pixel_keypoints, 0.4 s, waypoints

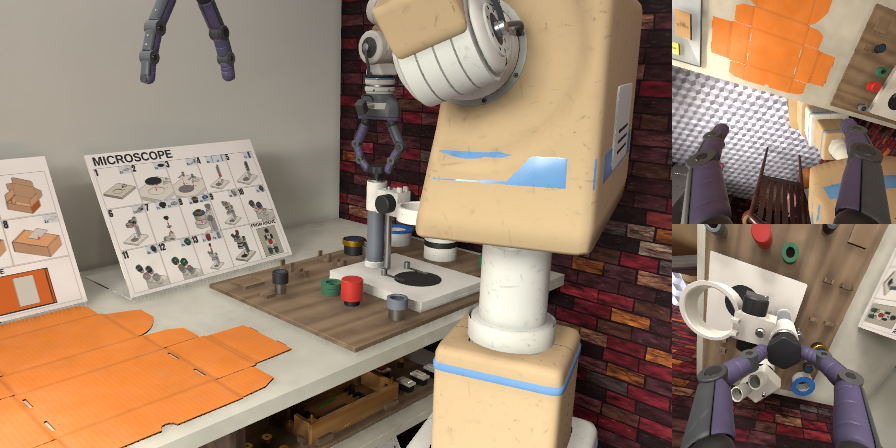R 86 -120 1362, -1 97 24, -84 -14 53, 34, tips 0 -26 145, 0 25 146. L -177 -187 807, -1 97 24, 47 -21 86, 126, tips 0 75 146, 0 -74 147. Base. Camera 452, 1 -97 -24

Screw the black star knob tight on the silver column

R542323499555413501526409498t500494500i500505500 L351127500 B500500500
